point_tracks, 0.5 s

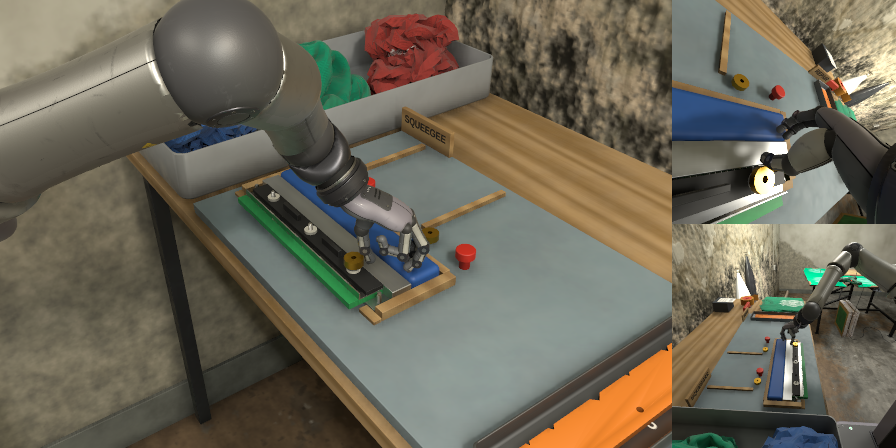R 65 44 857, 3 82 57, 99 6 -13, 35, tips 17 18 105, 20 65 105, 5 66 105, -9 34 55. Base. Camera 582, -3 -82 -57
0: (388.1, 175.7, 0.790)
1: (364.9, 256.3, 0.861)
2: (408.2, 259.1, 0.854)
3: (0.017, 0.018, 0.105)
4: (0.020, 0.065, 0.105)
5: (0.005, 0.066, 0.105)
6: (-0.009, 0.034, 0.055)
base: (0.000, 0.000, 0.000)

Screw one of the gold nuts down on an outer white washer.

0: (371.1, 180.9, 0.781)
1: (346.1, 261.5, 0.853)
2: (395.6, 265.1, 0.845)
3: (0.008, 0.010, 0.104)
4: (0.020, 0.064, 0.105)
